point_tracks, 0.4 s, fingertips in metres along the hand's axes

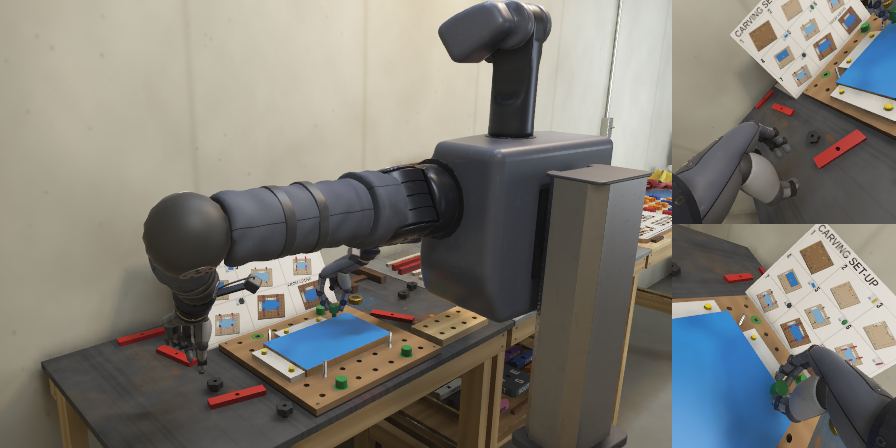R -3 199 1399, 0 97 26, -91 -10 40, 17, tips 15 32 124, 24 64 125, 6 63 125, -10 43 56, -22 42 51. L -260 255 1073, 0 96 26, 44 24 -86, 38, tips 15 -20 124, 24 -73 125, 6 -73 126, -10 -40 66, -21 -39 60. Base. Camera 628, 0 -96 -26
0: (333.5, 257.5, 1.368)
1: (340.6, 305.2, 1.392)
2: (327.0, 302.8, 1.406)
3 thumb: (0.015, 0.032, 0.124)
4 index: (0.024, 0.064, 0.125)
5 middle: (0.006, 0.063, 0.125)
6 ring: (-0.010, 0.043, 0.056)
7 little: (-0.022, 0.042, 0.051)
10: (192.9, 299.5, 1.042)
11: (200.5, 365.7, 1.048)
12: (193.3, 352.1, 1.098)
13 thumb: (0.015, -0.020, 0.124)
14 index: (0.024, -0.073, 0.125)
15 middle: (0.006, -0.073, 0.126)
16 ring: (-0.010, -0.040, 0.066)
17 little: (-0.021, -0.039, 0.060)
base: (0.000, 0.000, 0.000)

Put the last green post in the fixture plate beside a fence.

0: (291.7, 260.3, 1.348)
1: (296.6, 308.0, 1.376)
2: (288.6, 306.5, 1.384)
3 thumb: (0.016, 0.043, 0.121)
4 index: (0.023, 0.057, 0.124)
5 middle: (0.006, 0.058, 0.123)
6 ring: (-0.010, 0.044, 0.056)
7 little: (-0.021, 0.041, 0.051)
10: (192.9, 299.5, 1.042)
11: (200.6, 365.7, 1.048)
12: (193.4, 352.2, 1.098)
13 thumb: (0.016, -0.021, 0.124)
17 little: (-0.021, -0.039, 0.059)
